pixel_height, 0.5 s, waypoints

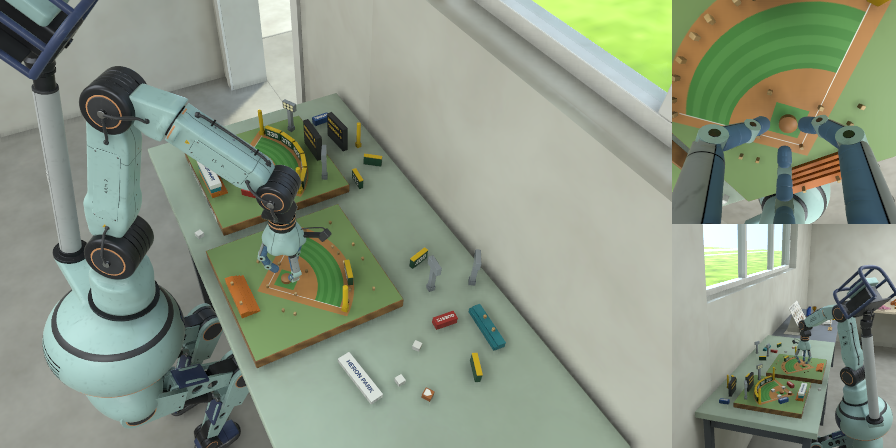R -122 1086 860, 0 100 1, -52 1 -86, 37, tips 0 -27 146, 23 14 147, -22 14 146. Base. Camera 1154, -1 74 68, 100 1 0

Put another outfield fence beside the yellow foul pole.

R309225099499419503501t500499501i500500500m499500500 B500500500
